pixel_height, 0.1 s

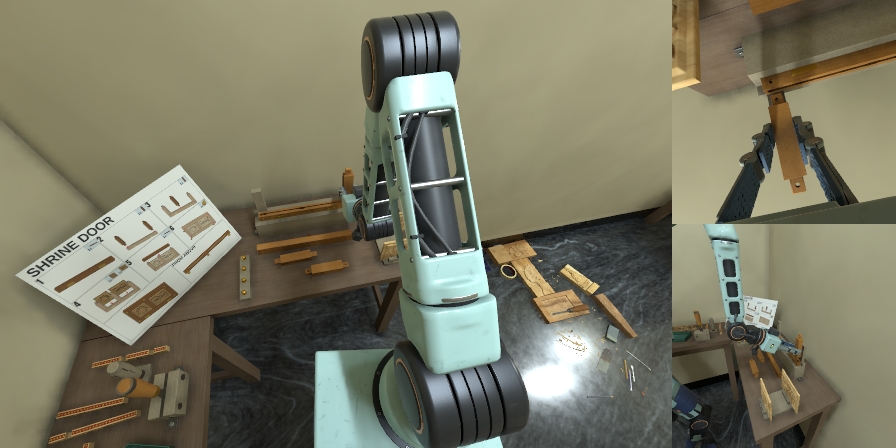R 42 626 601, -17 50 85, -98 0 -20, 29. Base. Camera 793, 0 80 60, 100 0 0

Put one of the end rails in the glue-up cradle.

R349190163499498500489 B500500500
